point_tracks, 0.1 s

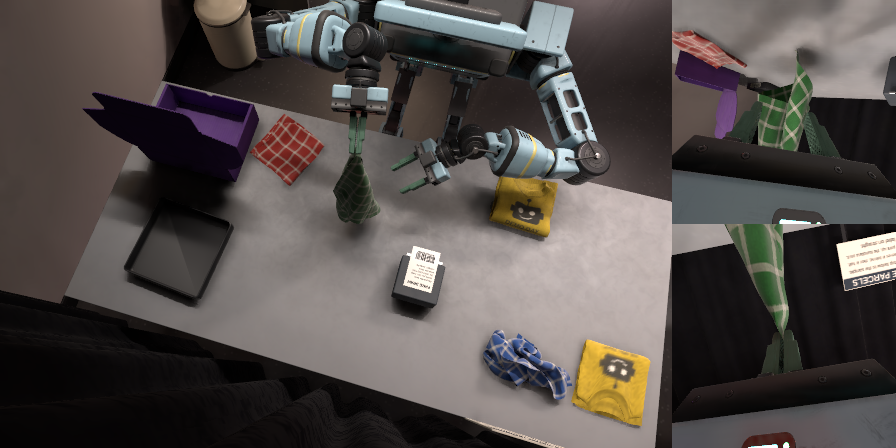R 40 -156 972, -9 99 9, 99 10 -10, 3. L 174 -122 1276, -82 41 40, 31 91 -29, 59. Base. Camera 2142, -4 -30 -95
0: (360.0, 87.7, 0.962)
1: (349.1, 146.7, 0.973)
2: (360.1, 147.6, 0.971)
10: (439.7, 157.0, 1.228)
11: (404.5, 190.7, 1.265)
12: (394.3, 164.9, 1.287)
base: (0.000, 0.000, 0.000)

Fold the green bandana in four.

0: (359.9, 87.0, 0.959)
1: (348.2, 146.0, 0.972)
2: (360.6, 147.0, 0.968)
10: (440.3, 156.6, 1.227)
11: (405.0, 190.3, 1.264)
12: (394.8, 164.5, 1.286)
